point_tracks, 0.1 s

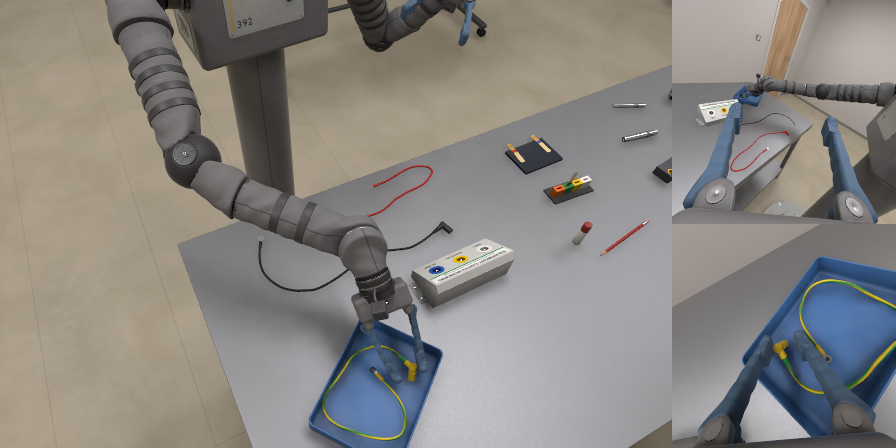R 131 263 906, 36 92 16, -93 37 -4, 32. L 213 -431 1070, -45 76 -47, -88 -46 11, 124. Camera 915, 2 -60 -80
0: (384.3, 308.5, 0.886)
1: (420.1, 361.7, 0.907)
2: (393.5, 372.6, 0.905)
10: (452.7, -7.2, 1.126)
11: (403.7, 9.4, 1.078)
12: (464.1, 36.9, 1.062)

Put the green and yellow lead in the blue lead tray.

0: (384.2, 304.6, 0.879)
1: (420.3, 358.3, 0.899)
2: (393.6, 369.3, 0.897)
